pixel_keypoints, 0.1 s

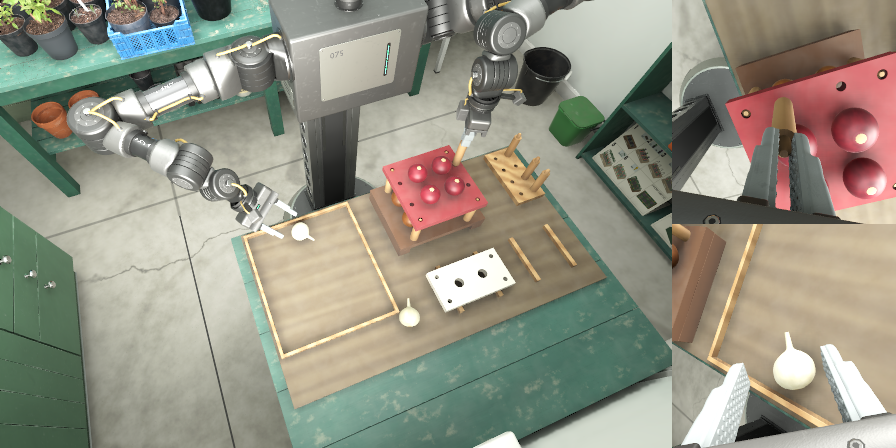R -134 -2 1063, 65 42 63, -51 86 -4, 58. L 332 -217 1027, 1 48 88, -15 87 -48, 10. Base. Camera 1068, 0 -48 -88

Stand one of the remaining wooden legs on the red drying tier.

R413467500 L641327515626382516626373511 B500500500
